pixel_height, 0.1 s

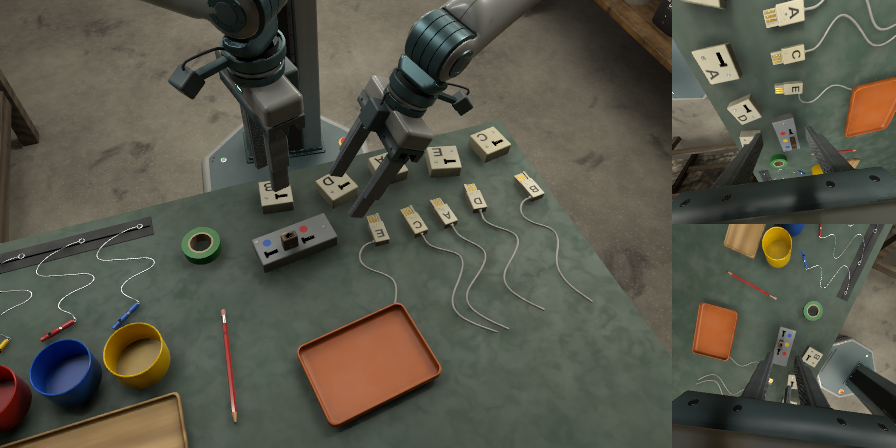R -90 564 506, 0 100 0, -53 0 85, 37. L 16 667 557, -44 88 -18, 34 -2 -94, 78. Camera 770, 0 81 59, 100 1 0

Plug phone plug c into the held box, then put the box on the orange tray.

R270169205 L337204070501489503500
